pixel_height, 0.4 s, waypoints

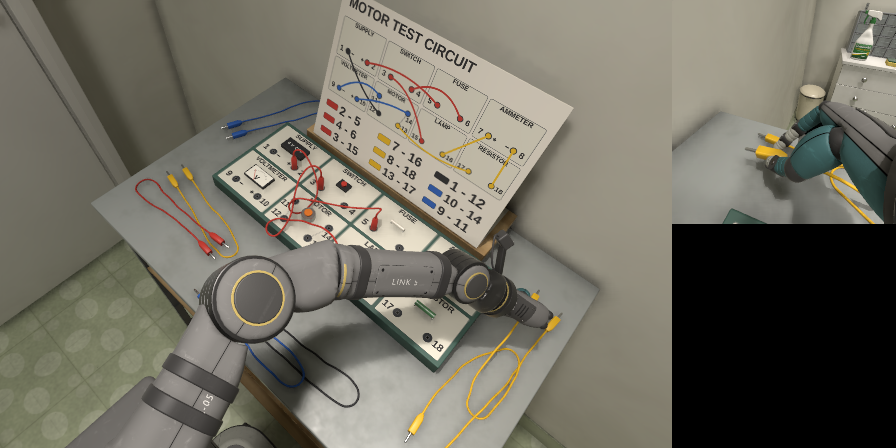R 369 693 288, 45 77 45, 71 0 -71, 2, tips 13 28 104, 14 48 105, 5 37 57. Base. Camera 744, 4 84 54, 100 -4 0

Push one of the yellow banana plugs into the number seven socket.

R515288080471453520498t502516494i502485494m500500497 B500500500
